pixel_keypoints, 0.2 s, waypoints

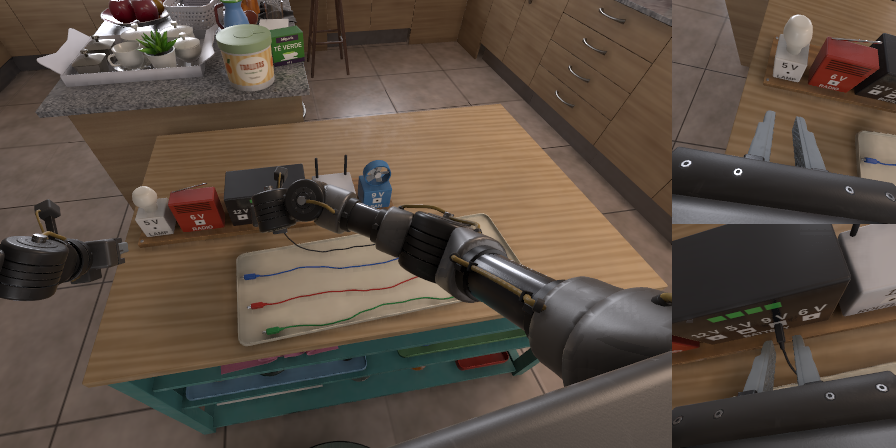R -140 -21 833, -11 2 99, 99 -13 11, 22. L -446 50 663, -11 -5 99, 99 -11 10, 22. Camera 712, 0 -64 -77

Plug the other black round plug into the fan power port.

R467484443458490451475486451 L232477535294482524274479536
